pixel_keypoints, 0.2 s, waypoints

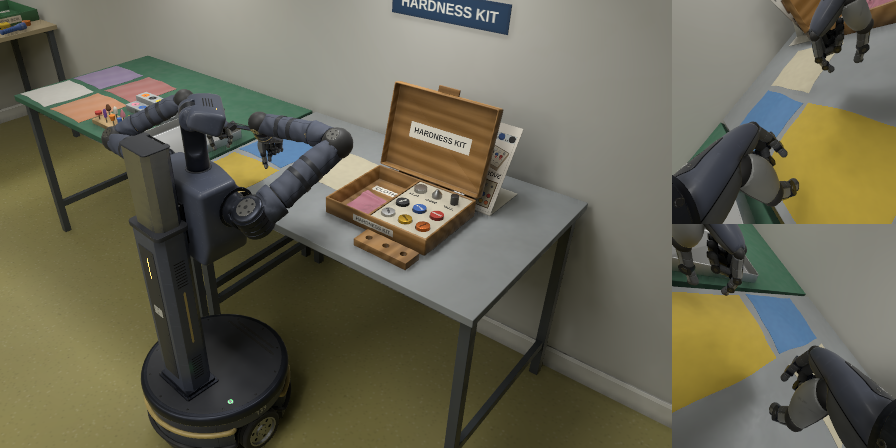R -241 -221 2212, 1 84 55, 19 -54 82, 21, tips 15 22 124, 15 72 125, 6 44 74, -10 40 66, -22 39 60. L -426 -291 2322, 2 84 55, -92 24 -33, 21, tips 15 -22 125, 16 -72 125, 6 -44 74, -10 -41 66, -22 -39 59. Base. Camera 1123, -1 -84 -55

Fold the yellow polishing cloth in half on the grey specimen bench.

R420365510420415508426406511t500500501i500501500r500500500l500500500 L376342511374389510387383513t500500500i500500500m500500500r500500500l500500500 B500500500
